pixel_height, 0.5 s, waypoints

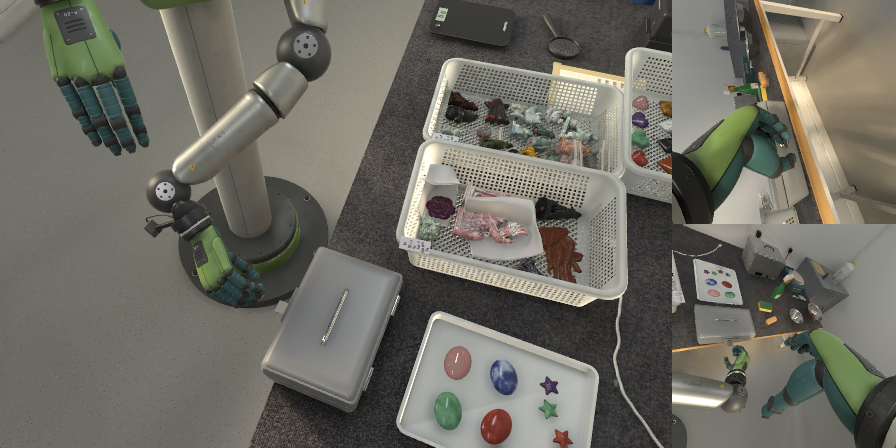R -270 469 486, 0 100 0, 43 0 -90, 96, tips 15 -12 123, 21 106 124, 4 106 125, -13 107 122, -28 104 102. L -155 841 420, 72 69 0, 1 -2 100, 24, tips 15 -27 124, 21 -65 125, 4 -67 125, -12 -66 122, -28 -68 109. Camera 896, 0 84 55, 100 0 0

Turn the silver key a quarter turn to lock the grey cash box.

R126108427 L249293039547552471498t500499501i500500501m500502500r500500500l500499500
